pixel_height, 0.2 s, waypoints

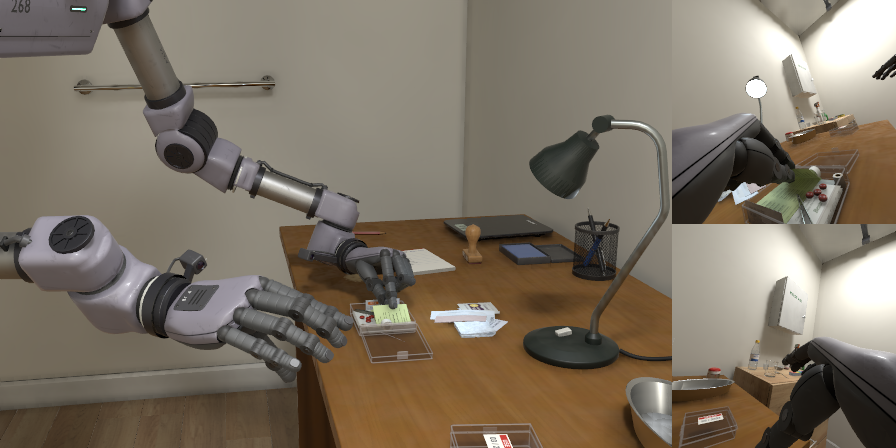R -31 294 672, 79 61 -6, 46 -65 -61, 96, tips 15 -12 123, 26 105 124, 5 106 125, -16 106 122, -40 102 103. L 84 417 1141, 25 64 -73, -62 68 39, 0, tips 14 -42 126, 21 -52 126, 5 -44 75, -11 -40 66, -27 -38 59. Base. Camera 452, 0 24 97, 100 2 0

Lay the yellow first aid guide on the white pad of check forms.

R308351158i500500500r500500500 L387298043504500470500t501494498i499507498m500500497r500500497l500500498 B500500500
